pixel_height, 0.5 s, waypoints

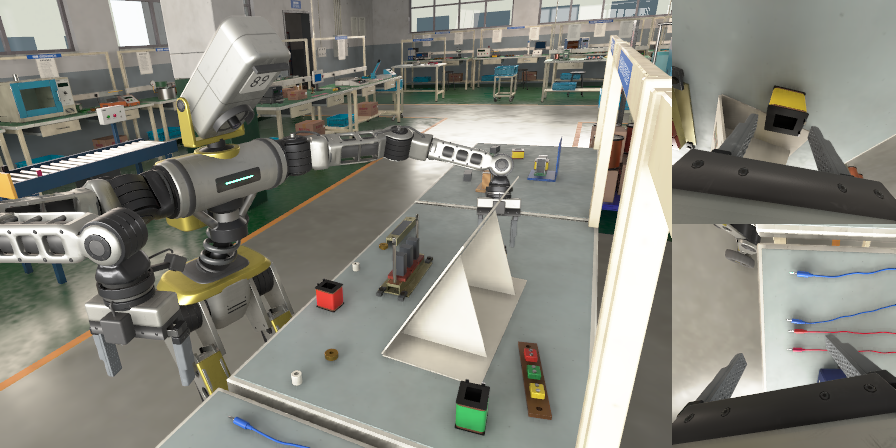R -293 419 525, 0 100 0, 97 0 -23, 110. L 409 537 1142, -9 95 -30, 96 0 -29, 70. Base. Camera 612, -2 37 93, 100 6 0

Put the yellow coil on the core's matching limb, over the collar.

R149369193 L495249051500500500500
